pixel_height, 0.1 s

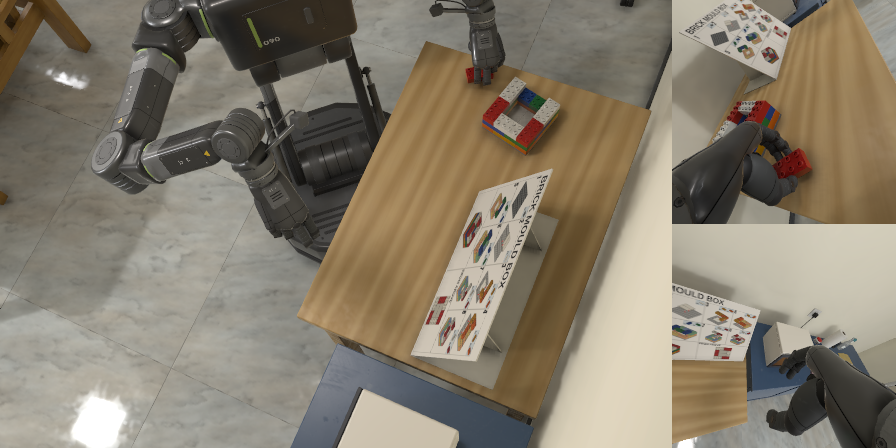R -270 1354 497, 0 100 0, 51 0 -86, 54, tips 15 12 124, 23 81 125, 6 81 125, -10 40 66, -22 39 59. L 89 1771 1014, 0 100 0, -13 0 99, 25, tips 15 -26 124, 24 -66 125, 5 -66 125, -9 -41 59, -21 -41 54. Base. Camera 1801, -14 93 34, 99 15 0

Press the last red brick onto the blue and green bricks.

R299220448500500500499t500500500i500500500m500500500r500500500l500500500 L479062074500500500485t504466487i497519494m500517493r499500498l500500498 B500500500
